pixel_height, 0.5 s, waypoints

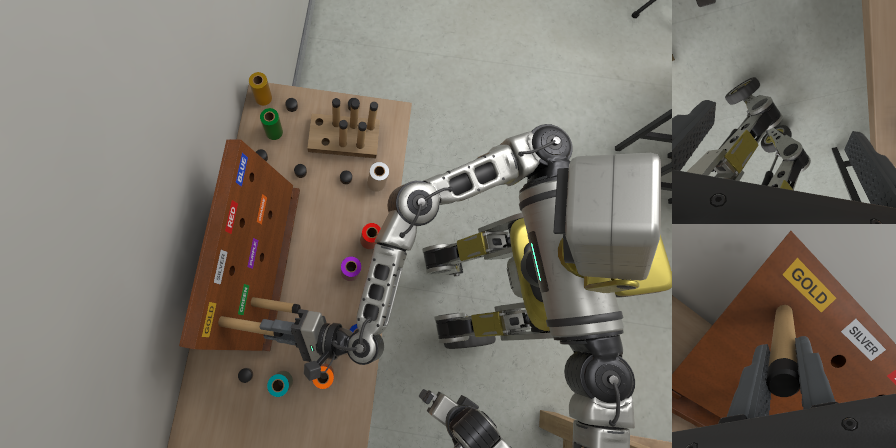R -142 949 3, -94 31 15, -17 -79 59, 21. L 238 1046 -170, 0 100 0, -81 0 58, 110. Base. Camera 1228, 0 97 23, 100 0 0

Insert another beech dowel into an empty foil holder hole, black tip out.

R252326267500499501489 L445411181500500500500 B500500500
